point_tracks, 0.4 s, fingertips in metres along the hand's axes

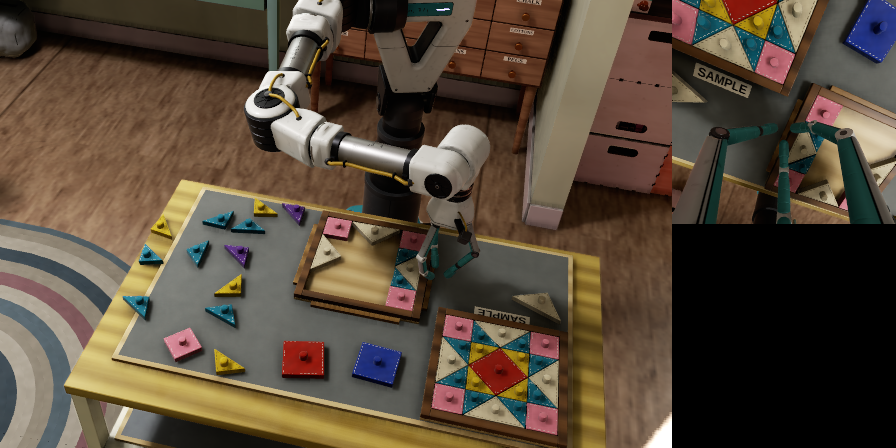R 198 90 1513, -5 72 69, -94 -27 21, 22, tips 0 -18 199, 15 9 199, -15 9 199. Base. Camera 1992, 5 -72 -69
0: (446.3, 224.8, 1.430)
1: (447.8, 272.2, 1.508)
2: (426.7, 266.1, 1.517)
3 thumb: (0.000, -0.018, 0.199)
4 index: (0.015, 0.009, 0.199)
5 middle: (-0.015, 0.009, 0.199)
base: (0.000, 0.000, 0.000)

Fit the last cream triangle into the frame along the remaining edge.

0: (511.1, 232.1, 1.422)
1: (508.0, 281.9, 1.495)
2: (488.8, 271.2, 1.513)
3 thumb: (0.000, -0.017, 0.199)
4 index: (0.016, 0.009, 0.199)
5 middle: (-0.015, 0.008, 0.199)
